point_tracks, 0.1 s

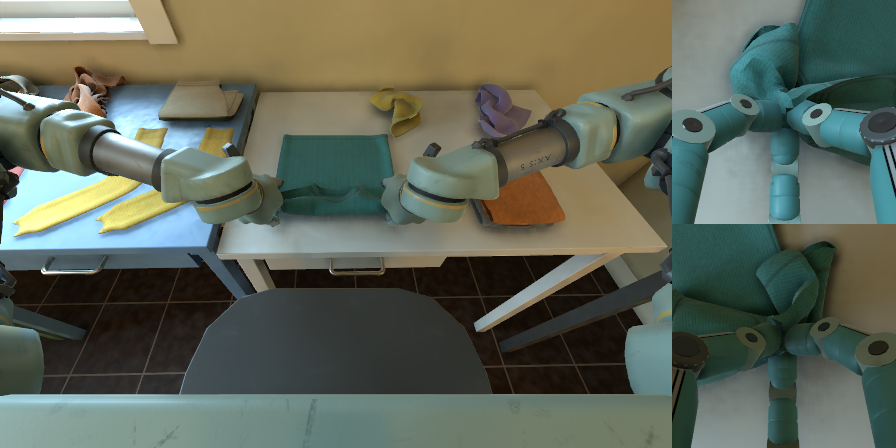R 128 -43 576, 0 1 100, 57 82 -1, 2, tips 0 -10 143, 8 4 142, -7 3 142. L -142 -44 576, 0 0 100, 57 -82 0, 1, tips 0 10 143, 7 -4 142, -7 -3 142. Base. Head 0 54. Camera 1285, 0 -58 -81
0: (410.4, 196.9, 0.456)
1: (391.7, 198.6, 0.576)
2: (397.7, 207.1, 0.576)
3: (0.000, -0.010, 0.143)
4: (0.008, 0.004, 0.142)
5: (-0.007, 0.003, 0.142)
10: (251.2, 196.9, 0.456)
11: (271.5, 198.4, 0.576)
12: (265.9, 206.6, 0.576)
13: (0.000, 0.010, 0.143)
14: (0.007, -0.004, 0.142)
15: (-0.007, -0.003, 0.142)
base: (0.000, 0.000, 0.000)
head: (0.000, 0.948)

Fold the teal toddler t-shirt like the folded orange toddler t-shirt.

0: (410.0, 200.1, 0.457)
1: (388.1, 196.4, 0.578)
2: (400.8, 214.5, 0.577)
3: (0.000, 0.015, 0.126)
4: (-0.020, -0.012, 0.116)
5: (0.023, -0.013, 0.114)
10: (251.2, 200.2, 0.457)
11: (275.3, 195.9, 0.577)
12: (262.3, 214.7, 0.577)
13: (0.000, -0.015, 0.125)
14: (-0.023, 0.013, 0.114)
15: (0.023, 0.013, 0.114)
head: (0.001, 0.948)
